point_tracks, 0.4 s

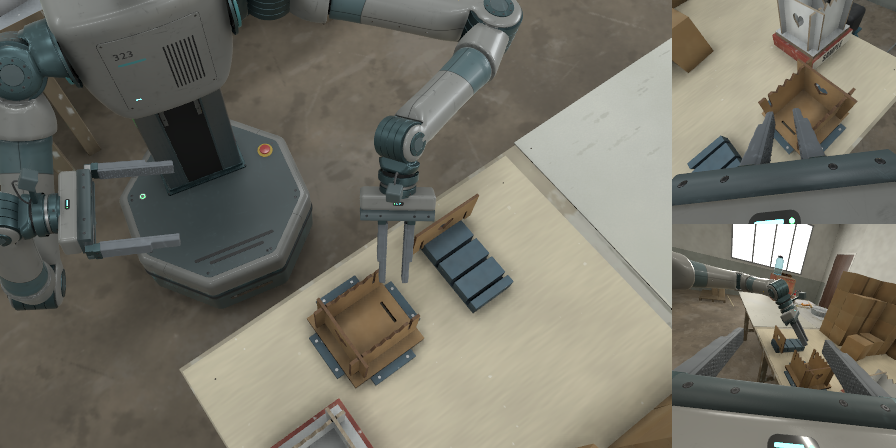R -272 -35 1057, 97 -11 21, 19 87 -46, 128. L 106 93 1197, -1 91 42, -100 -1 1, 30. Base. Camera 1298, 0 -40 -92
0: (90.7, 209.2, 1.033)
1: (164.9, 164.3, 1.092)
2: (171.6, 241.7, 1.023)
10: (395.5, 213.9, 1.147)
11: (379.0, 273.3, 1.197)
12: (406.1, 273.7, 1.197)
base: (0.000, 0.000, 0.000)

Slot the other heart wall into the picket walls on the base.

0: (90.7, 209.2, 1.033)
1: (165.0, 164.3, 1.092)
2: (171.6, 241.8, 1.023)
10: (442.3, 185.9, 1.169)
11: (409.0, 237.7, 1.226)
12: (434.0, 247.2, 1.218)
